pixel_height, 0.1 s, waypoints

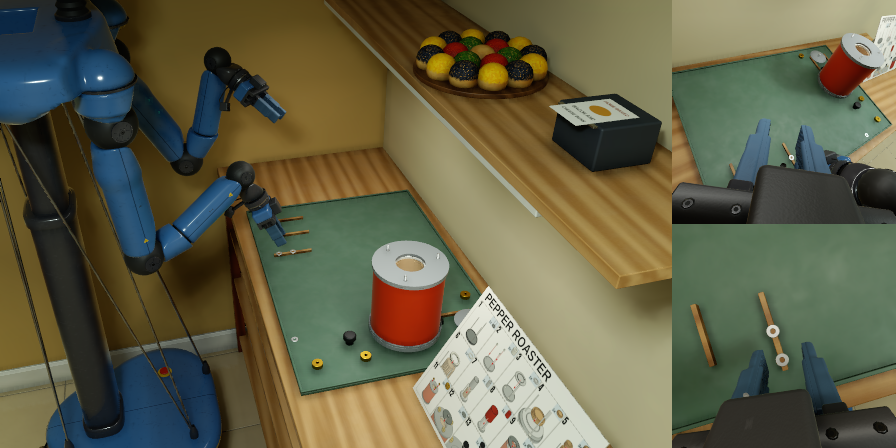R -146 1076 1570, 42 90 5, 12 0 -99, 36. L -154 781 1734, 75 54 -38, -37 -13 -92, 28. Base. Camera 1156, 1 55 84, 100 -1 0

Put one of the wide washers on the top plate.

R275237073500500501500 L277114375501500501500 B500500500
